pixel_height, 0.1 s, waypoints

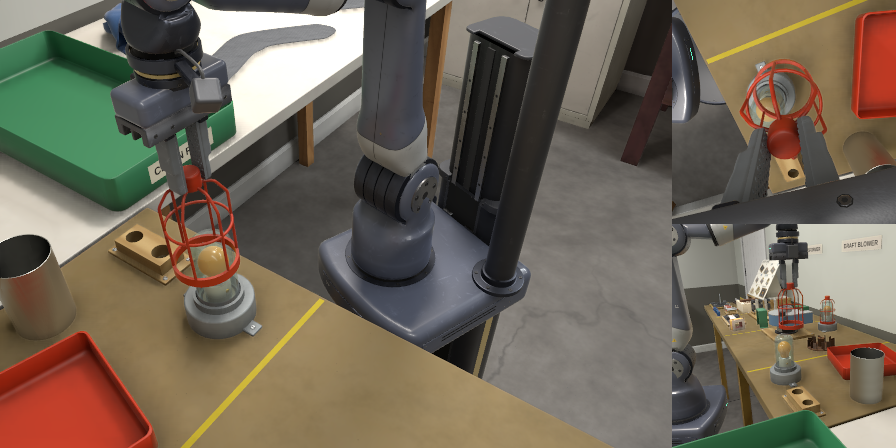R -159 407 548, 1 100 1, -61 1 -79, 25. Camera 705, 0 66 75, 100 0 0

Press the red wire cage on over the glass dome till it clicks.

R191146294500495500475
